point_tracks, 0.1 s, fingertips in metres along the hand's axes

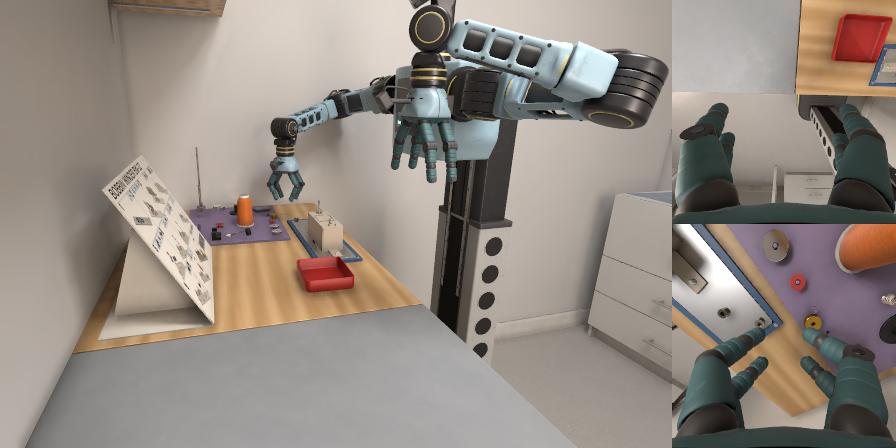R -167 -95 1386, -1 96 29, -94 -11 32, 37, tips 19 -27 131, 19 27 131, -19 27 131, -19 -26 131. L 150 -98 728, -2 96 29, -31 -28 91, 112, tips 19 66 131, 19 -66 131, -19 -66 131, -19 66 131. Base. Camera 406, 2 -96 -29
0: (284.3, 158.8, 1.351)
1: (293.0, 195.4, 1.377)
2: (277.5, 194.0, 1.395)
3 thumb: (0.019, -0.027, 0.131)
4 index: (0.019, 0.027, 0.131)
5 middle: (-0.019, 0.027, 0.131)
6 ring: (-0.019, -0.026, 0.131)
10: (425.9, 95.6, 0.693)
11: (403.1, 161.5, 0.788)
12: (440.9, 173.4, 0.669)
13 thumb: (0.019, 0.066, 0.131)
14 index: (0.019, -0.066, 0.131)
15 middle: (-0.019, -0.066, 0.131)
16 ring: (-0.019, 0.066, 0.131)
base: (0.000, 0.000, 0.000)

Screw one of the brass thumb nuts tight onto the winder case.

0: (276.5, 164.5, 1.379)
1: (284.6, 200.6, 1.402)
2: (270.1, 198.7, 1.425)
6 ring: (-0.019, -0.027, 0.131)
10: (426.1, 95.6, 0.693)
11: (403.2, 161.6, 0.788)
12: (441.0, 173.5, 0.668)
